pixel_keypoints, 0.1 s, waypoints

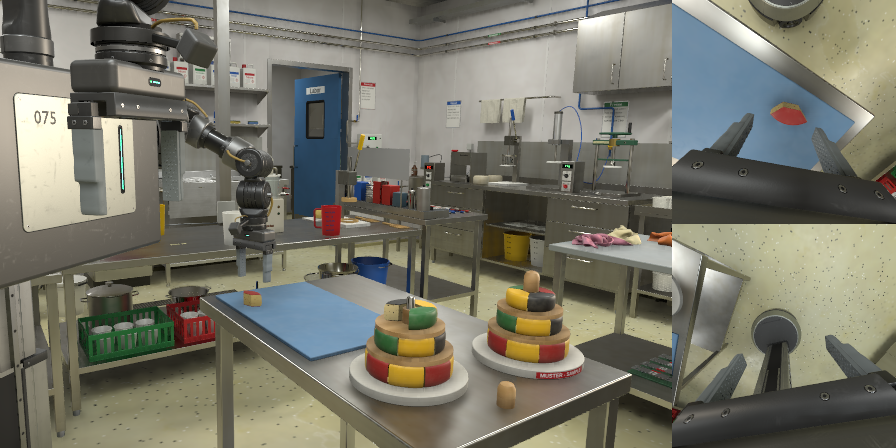R -194 -28 525, -1 99 16, -29 15 -95, 110. L -212 131 1393, -2 99 15, -79 -10 60, 81. Base. Camera 439, 2 -99 -15

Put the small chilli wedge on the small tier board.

R298268499 L416511506403574506430584506 B500500500
